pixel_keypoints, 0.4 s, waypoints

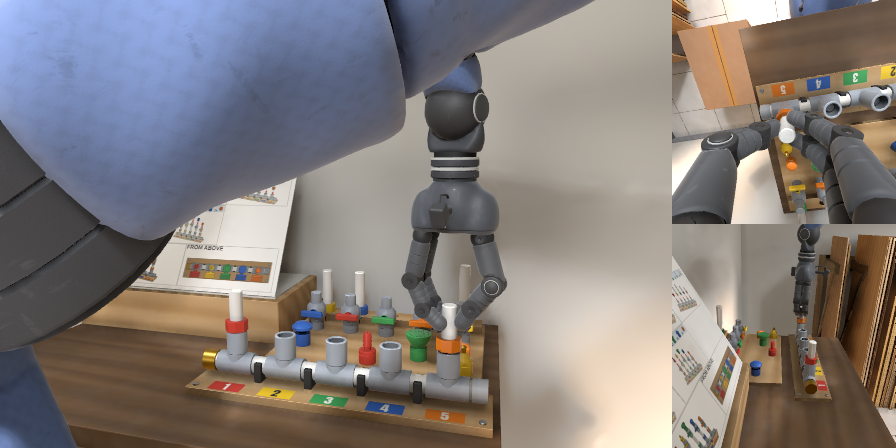R 153 119 682, 1 99 14, -87 -6 49, 5, tips 0 -15 176, 15 13 177, -15 14 178. Camera 1168, -1 -99 -14

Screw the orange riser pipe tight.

R614497500616636496609629505t500519491i500487494m500486494
